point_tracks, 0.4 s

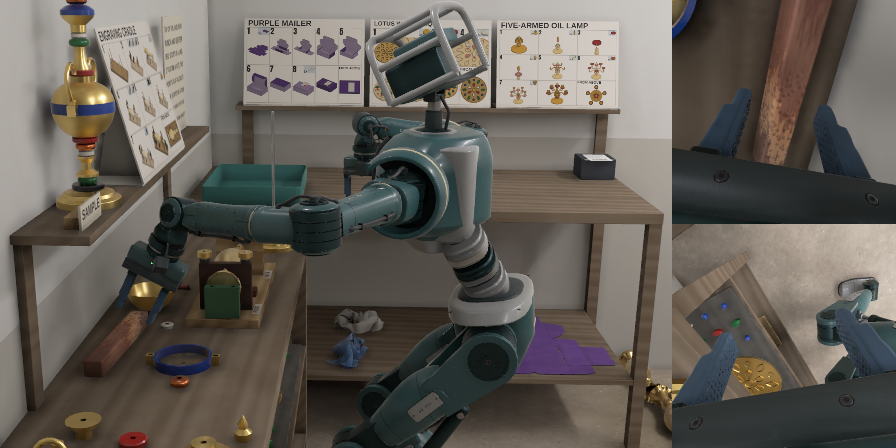R 80 -65 2453, 0 97 26, 96 7 -27, 84. L -380 163 1712, -44 87 22, -89 -45 -1, 54. Base. Camera 1420, 1 -97 -25
0: (364.4, 156.1, 2.422)
1: (345.8, 198.2, 2.467)
2: (382.6, 200.5, 2.439)
10: (160.5, 254.3, 1.685)
11: (118.0, 299.7, 1.711)
12: (152.7, 317.2, 1.712)
base: (0.000, 0.000, 0.000)

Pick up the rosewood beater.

10: (140.2, 268.7, 1.684)
11: (106.0, 319.7, 1.713)
12: (142.3, 332.3, 1.711)
